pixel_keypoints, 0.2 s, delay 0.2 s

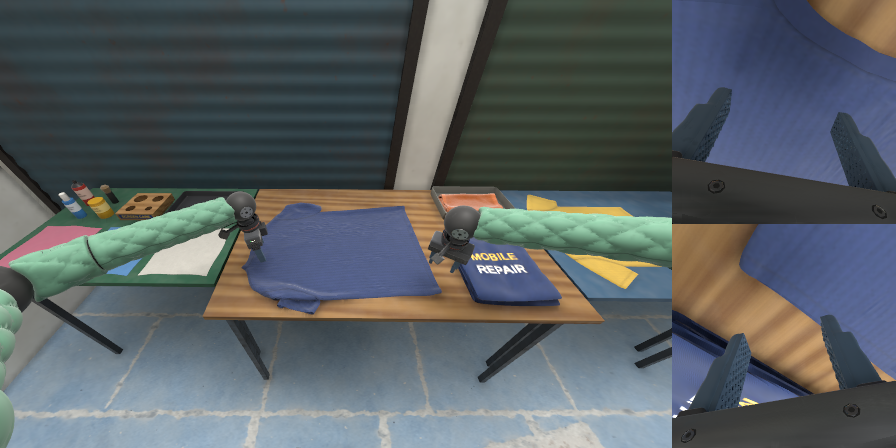R 343 129 772, 9 64 77, -83 -37 41, 57. L -273 94 873, 8 71 70, -29 -65 70, 80. Base. Head 0 41. Camera 1514, 0 -75 -67

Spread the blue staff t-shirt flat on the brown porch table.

R614538485614570502593559490 L415511436426531441433557454 E500500
